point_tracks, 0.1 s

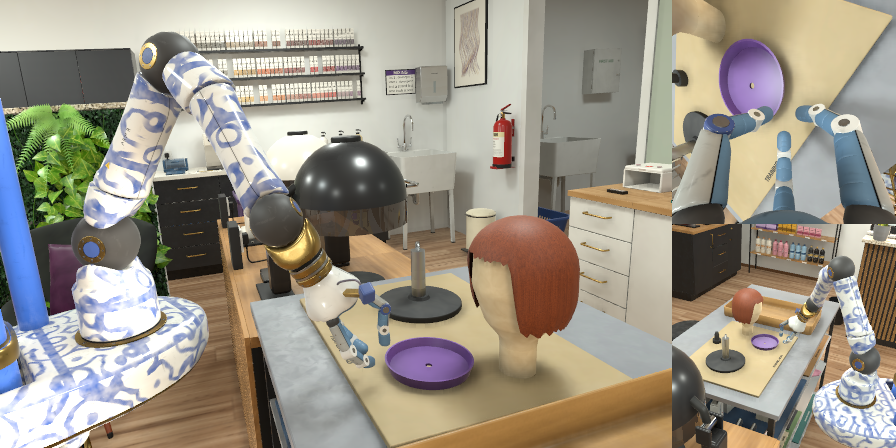R 53 192 738, 55 79 29, -81 58 -3, 30, tips 0 -23 146, 21 12 147, -20 12 147. Base. Camera 433, -6 -97 -23
0: (326.6, 288.7, 0.704)
1: (382.3, 336.9, 0.739)
2: (356.0, 355.9, 0.737)
3: (0.000, -0.023, 0.146)
4: (0.021, 0.012, 0.147)
5: (-0.020, 0.012, 0.147)
base: (0.000, 0.000, 0.000)

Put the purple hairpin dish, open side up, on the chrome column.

0: (328.6, 286.5, 0.715)
1: (382.7, 333.3, 0.753)
2: (357.2, 352.3, 0.750)
